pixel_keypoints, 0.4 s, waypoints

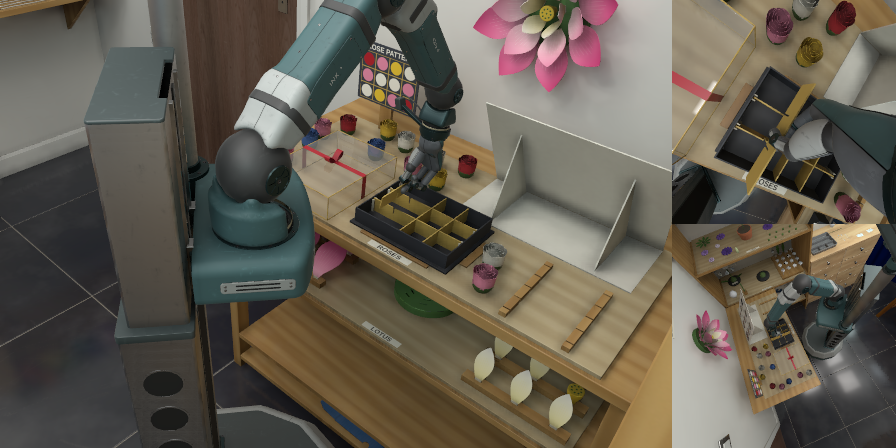R 155 -74 1396, -57 82 6, 55 33 77, 0, tips 36 56 113, 20 46 121, 5 33 87. Base. Camera 859, 5 -80 -59

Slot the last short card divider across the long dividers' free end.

R600386501566449502570454502t494499502i501500500m500500500 B500500500
